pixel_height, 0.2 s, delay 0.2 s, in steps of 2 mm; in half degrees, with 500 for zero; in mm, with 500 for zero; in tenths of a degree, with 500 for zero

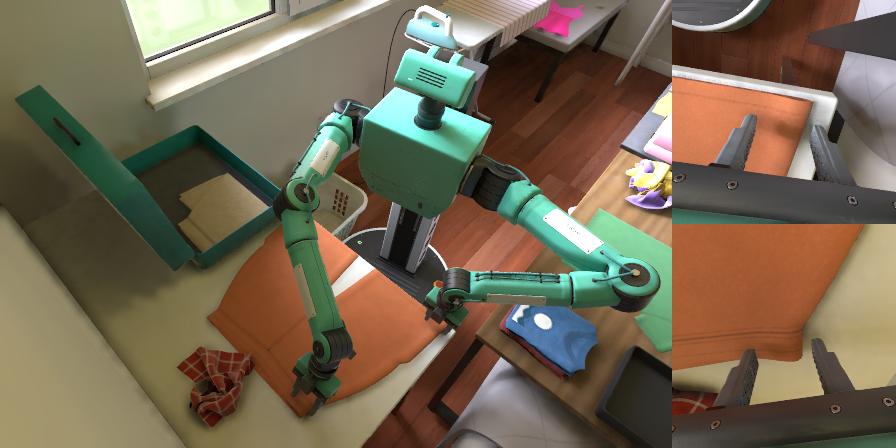R -21 1104 329, -30 90 -32, 73 -1 -69, 54. L 352 1109 553, 0 100 0, 72 0 -69, 54. Base. Camera 1896, 4 77 63, 100 -5 0

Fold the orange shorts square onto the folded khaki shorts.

R304402389500500500500 L435325386500500500500 B500500500
